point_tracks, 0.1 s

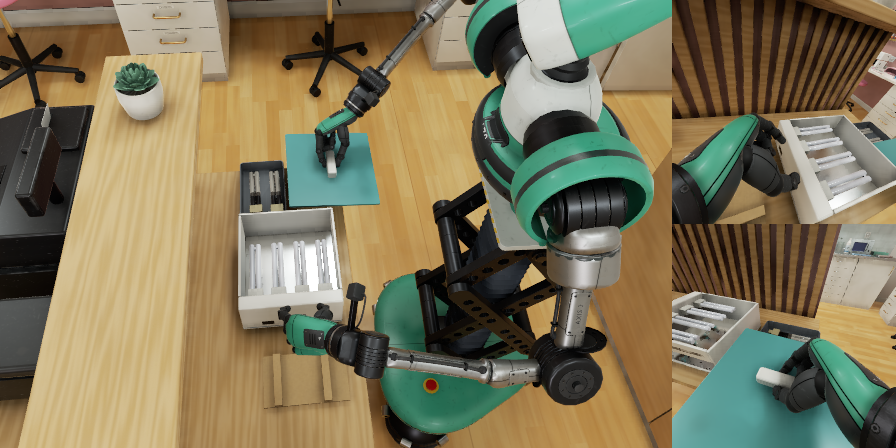R -13 -156 1395, -2 93 36, -100 2 -9, 7, tips 15 31 124, 16 61 125, 7 44 64, -10 41 57, -21 40 52. L -63 166 1089, -9 -20 98, 100 -6 7, 32, tips 15 -14 124, 15 -79 125, 6 -43 74, -10 -40 66, -21 -39 59. Base. Camera 1134, 2 -59 -81
0: (330.4, 113.0, 1.351)
1: (335.0, 160.9, 1.396)
2: (324.5, 161.0, 1.394)
3: (0.015, 0.031, 0.124)
4: (0.016, 0.061, 0.125)
5: (0.007, 0.044, 0.064)
6: (-0.010, 0.041, 0.057)
7: (-0.021, 0.040, 0.052)
10: (304.9, 331.9, 0.971)
11: (316.2, 306.9, 1.091)
12: (289.6, 308.8, 1.087)
13: (0.015, -0.014, 0.124)
14: (0.015, -0.079, 0.125)
15: (0.006, -0.043, 0.074)
16: (-0.010, -0.040, 0.066)
17: (-0.021, -0.039, 0.059)
base: (0.000, 0.000, 0.000)

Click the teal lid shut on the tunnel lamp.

0: (329.8, 98.1, 1.304)
1: (333.4, 148.2, 1.348)
2: (325.1, 148.3, 1.346)
3: (0.019, 0.066, 0.108)
4: (0.022, 0.028, 0.108)
5: (0.007, 0.045, 0.063)
6: (-0.010, 0.042, 0.056)
7: (-0.021, 0.041, 0.051)
10: (304.9, 332.0, 0.971)
11: (316.2, 307.0, 1.090)
12: (289.5, 309.0, 1.087)
13: (0.015, -0.015, 0.124)
14: (0.016, -0.079, 0.125)
17: (-0.022, -0.039, 0.060)
base: (0.000, 0.000, -0.001)
